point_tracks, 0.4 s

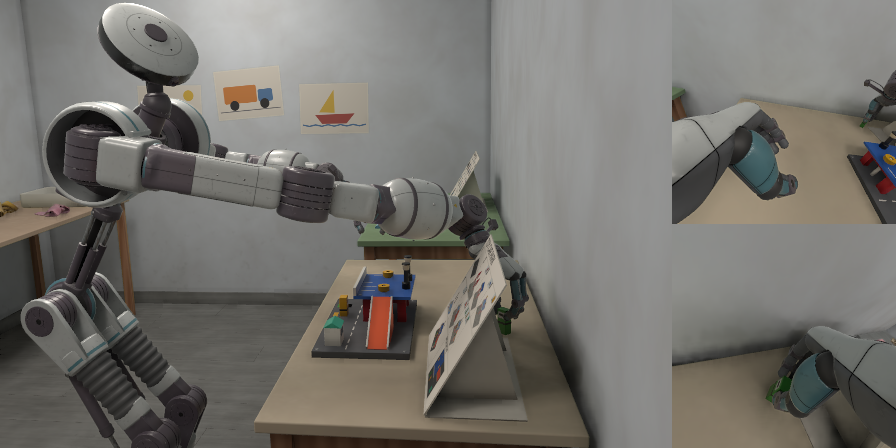R 413 209 1627, 4 98 19, 55 14 -82, 25, tips 22 34 153, 30 81 154, 6 79 155. L 116 11 2143, 10 86 -51, -99 6 -9, 49, tips 21 -23 153, 30 -93 155, 6 -93 154. Base. Camera 601, -4 -98 -20
0: (504.8, 261.0, 1.603)
1: (497.3, 306.4, 1.645)
2: (511.3, 311.0, 1.608)
3: (0.022, 0.034, 0.153)
4: (0.030, 0.081, 0.154)
5: (0.006, 0.079, 0.155)
10: (366.4, 195.2, 2.204)
11: (360.3, 227.1, 2.140)
12: (381.7, 225.8, 2.147)
13: (0.021, -0.023, 0.153)
14: (0.030, -0.093, 0.155)
15: (0.006, -0.093, 0.154)
base: (0.000, 0.000, 0.000)

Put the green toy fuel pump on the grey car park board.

0: (505.0, 258.9, 1.603)
1: (500.1, 305.2, 1.638)
2: (508.8, 308.1, 1.615)
3: (0.022, 0.045, 0.151)
4: (0.030, 0.076, 0.153)
5: (0.006, 0.074, 0.153)
14: (0.030, -0.092, 0.155)
15: (0.006, -0.092, 0.154)
